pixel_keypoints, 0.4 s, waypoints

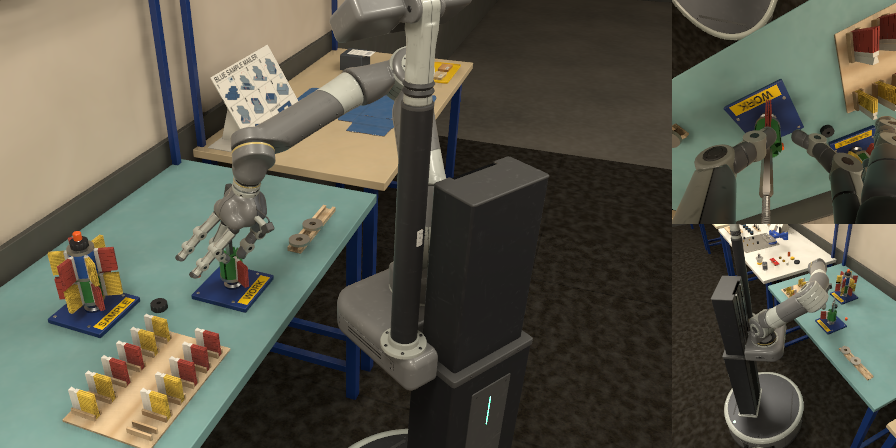R -234 67 1531, -23 79 57, -75 23 -62, 19, tips 0 -22 175, 30 118 162, 0 20 178, -30 119 162. Base. Camera 986, -1 -86 -51

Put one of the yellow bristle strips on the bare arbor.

R354513418357576423340587415t500500500i500505495m500500500r500506495
